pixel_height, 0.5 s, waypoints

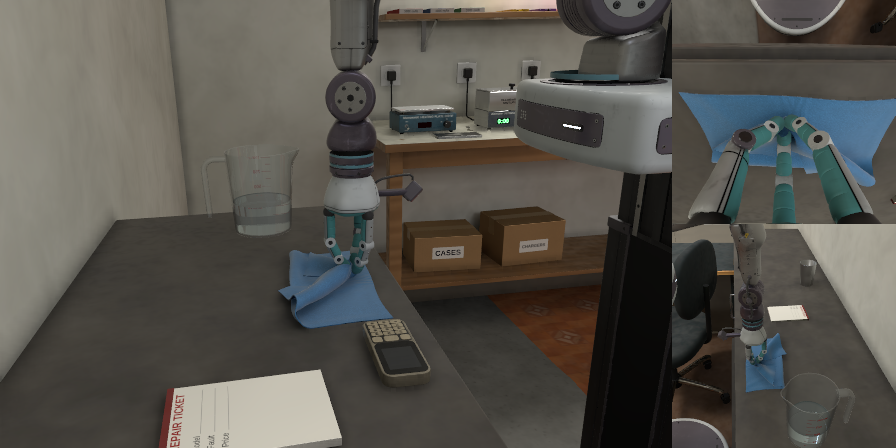R 16 292 736, -1 100 0, -35 0 -94, 1, tips 0 -7 125, 6 4 127, -7 4 126. Camera 318, -1 31 95, 100 2 0

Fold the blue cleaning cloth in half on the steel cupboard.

R358255030500500500514t500517491i478487485m520488485
